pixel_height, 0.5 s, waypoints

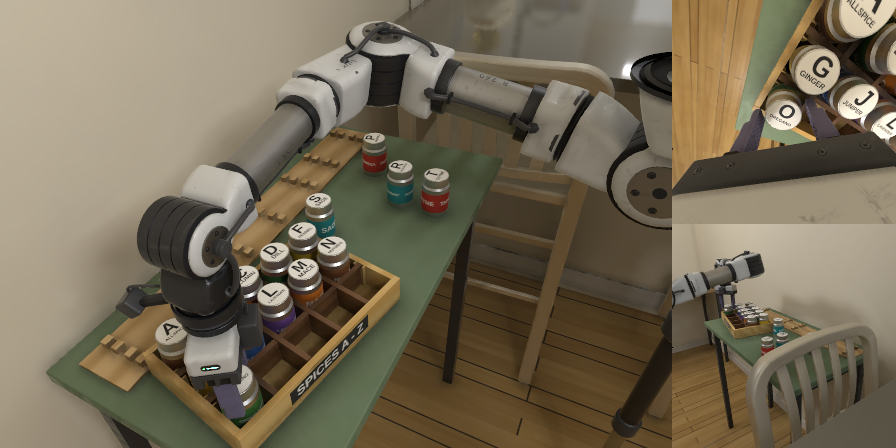R -151 503 344, 1 100 0, -10 0 99, 58. Base. Camera 585, -4 62 78, 100 7 0

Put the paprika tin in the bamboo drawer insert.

R234362109500500500500 B500500500
